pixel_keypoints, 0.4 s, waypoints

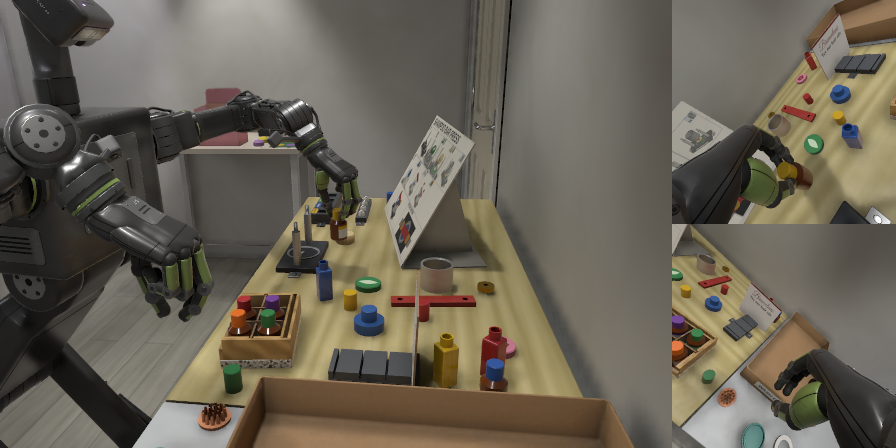R -187 95 600, 3 94 33, 100 -2 -3, 12, tips 15 33 125, 23 60 125, 6 60 126, -10 40 66, -21 39 60. L 3 -26 1111, 5 94 35, -86 -14 49, 16, tips 15 -31 124, 24 -62 126, 6 -63 125, -10 -42 56, -22 -42 51. Base. Camera 1306, -3 -94 -33

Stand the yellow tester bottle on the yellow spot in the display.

R325474499326621500353621500t500499500i500501500m500500500r500500499l500500499 L477400420476487421485489425t502487496i499507498m500504498r500499500l500500500 B500500500
